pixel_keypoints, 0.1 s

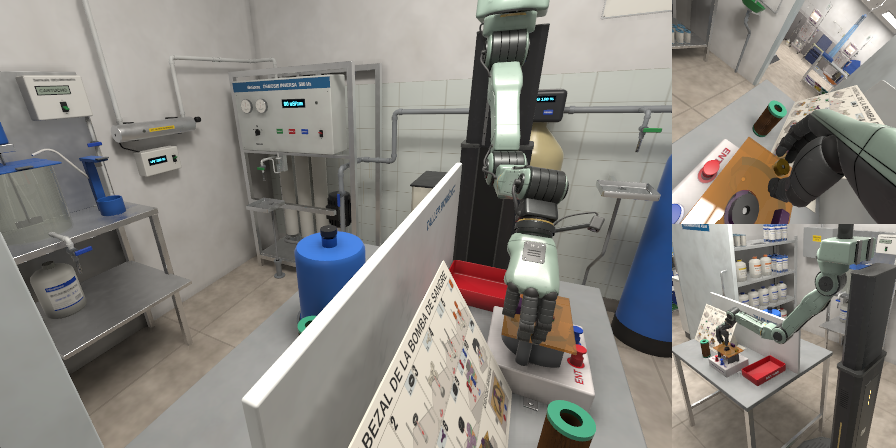R 363 187 617, 4 92 39, -48 36 -80, 36, tips 20 29 149, 31 83 150, 8 84 150, -13 48 80. Base. Camera 576, -5 -92 -38

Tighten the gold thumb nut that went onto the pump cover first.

R702566502687636501695662501t499500500i500500500m500500500r500500500 B500500500
